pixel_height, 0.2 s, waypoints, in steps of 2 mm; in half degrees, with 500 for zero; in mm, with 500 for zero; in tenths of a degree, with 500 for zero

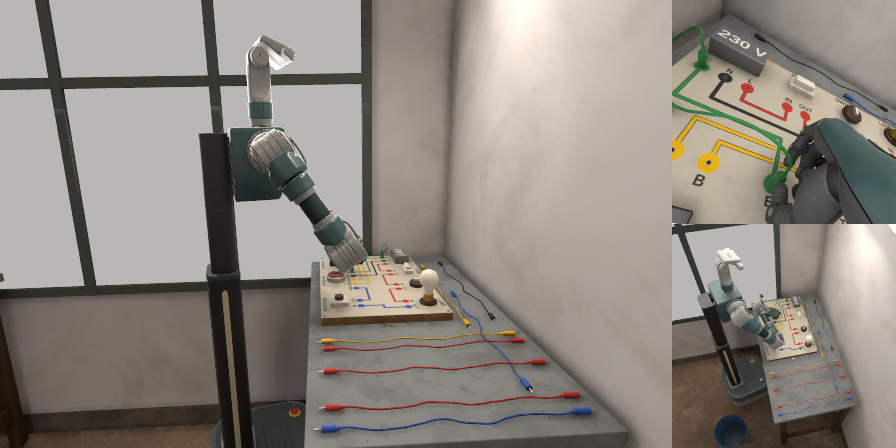R 51 473 1384, 2 99 13, 99 0 -12, 10, tips 18 29 107, 18 65 108, 6 43 75, -10 40 66, -21 39 60. Base. Camera 1323, 0 22 98, 100 2 0

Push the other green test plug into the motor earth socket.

R351264426500500500493t499505500i500495500m500500499r500500500l500500500
